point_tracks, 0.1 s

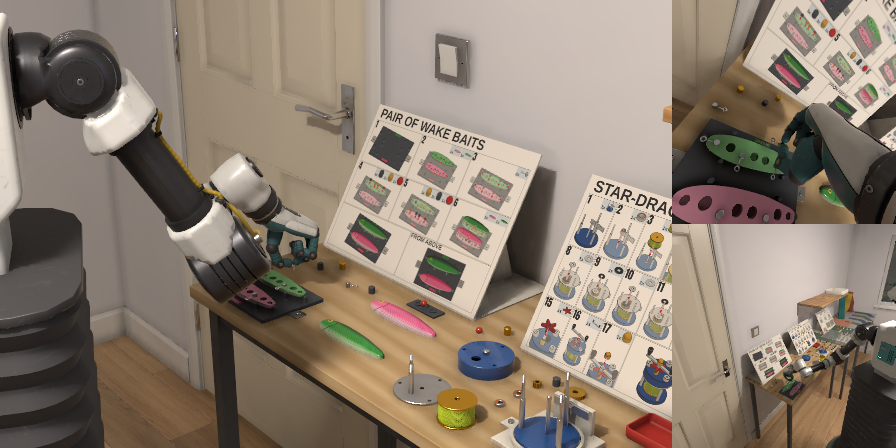R -75 79 1913, 2 92 38, 87 -21 45, 0, tips 17 36 106, 19 54 108, 7 44 69, -10 41 61, -22 40 55. Base. Camera 837, -2 -93 -38
0: (290.8, 205.1, 1.868)
1: (288.6, 268.4, 1.909)
2: (298.5, 265.9, 1.918)
3: (0.017, 0.036, 0.106)
4: (0.019, 0.054, 0.108)
5: (0.007, 0.044, 0.069)
6: (-0.010, 0.041, 0.061)
7: (-0.022, 0.040, 0.055)
base: (0.000, 0.000, 0.000)

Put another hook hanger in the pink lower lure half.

0: (260.6, 204.4, 1.875)
1: (258.6, 267.6, 1.915)
2: (268.2, 264.9, 1.926)
3: (0.017, 0.039, 0.105)
4: (0.019, 0.053, 0.107)
7: (-0.021, 0.040, 0.055)
